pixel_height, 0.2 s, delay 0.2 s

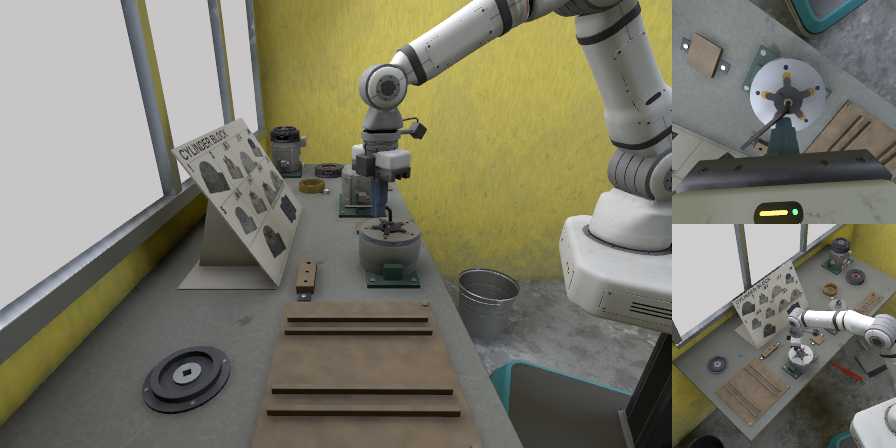R 79 248 630, 1 100 0, 58 0 -82, 0. Base. Camera 369, 0 40 92, 100 1 0

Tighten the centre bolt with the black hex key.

R392203121500500500500 B500500500
